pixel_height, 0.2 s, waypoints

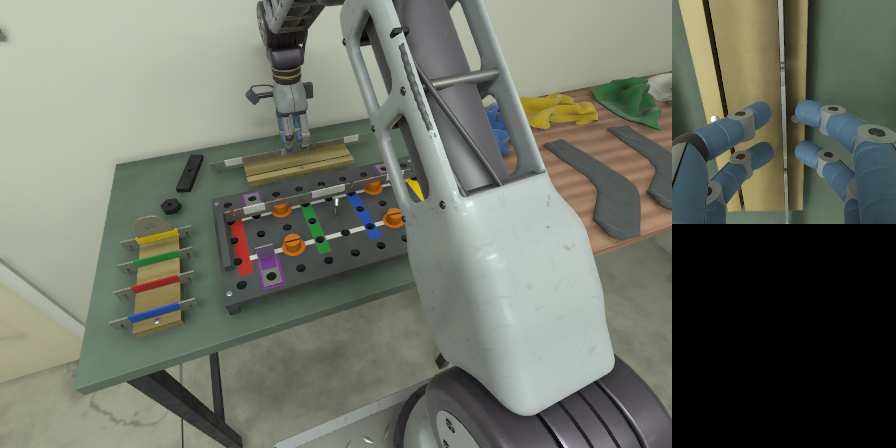R -102 433 676, 0 100 0, -33 0 94, 18, tips 18 -17 147, 18 17 147, -18 17 146, -18 -17 146. Camera 461, 0 73 68, 100 0 0

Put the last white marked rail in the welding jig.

R294146012500500500500t500501500i500501499m500500500r500500500
